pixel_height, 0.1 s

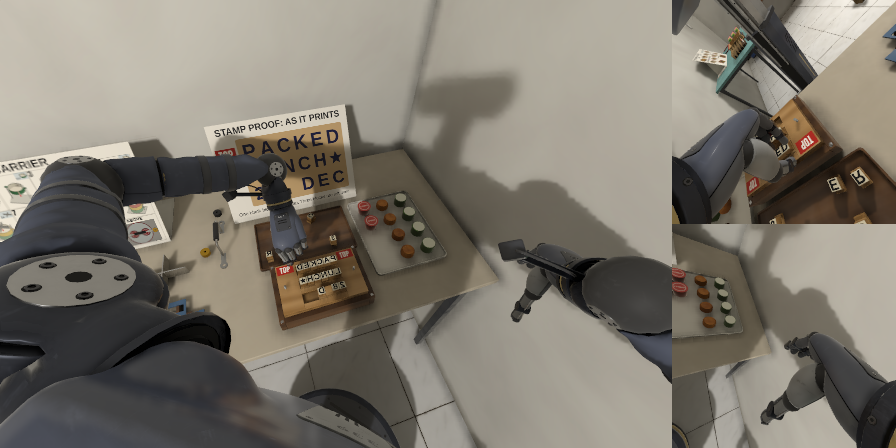R 328 448 209, 0 100 0, 49 0 87, 96, tips 15 -12 123, 21 106 124, 4 106 125, -13 107 122, -28 104 102. L -119 602 366, 9 100 2, -23 0 97, 12, tips 15 -28 124, 15 -67 126, 6 -44 70, -10 -41 61, -22 -40 57. Base. Head 29 52. Camera 709, 0 79 61, 100 0 0

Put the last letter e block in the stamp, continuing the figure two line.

R521285261500500500500 L281244085498509508501t500501500i500501500m500500504r500500502l500500501 B500500500
